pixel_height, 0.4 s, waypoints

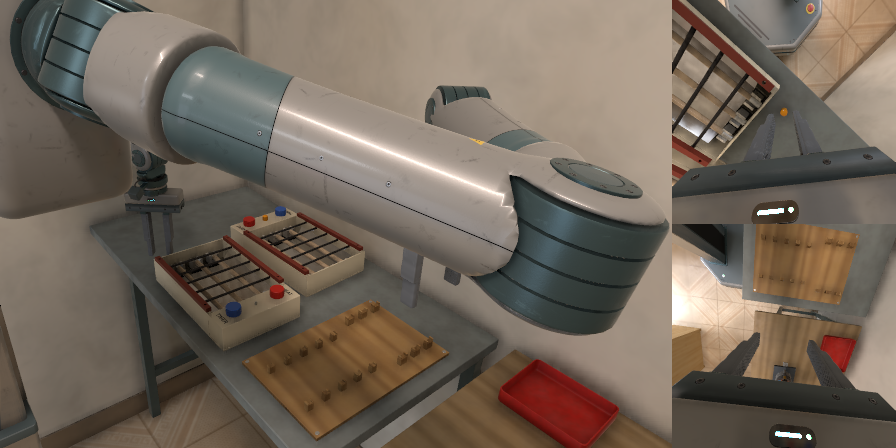R 165 424 649, 0 100 0, 76 0 65, 88. L -411 679 1148, 0 100 0, -100 0 -1, 34. Base. Camera 725, 2 45 89, 100 -5 0

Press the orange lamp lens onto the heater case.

R431285301500500500500 L161254032 B500500500
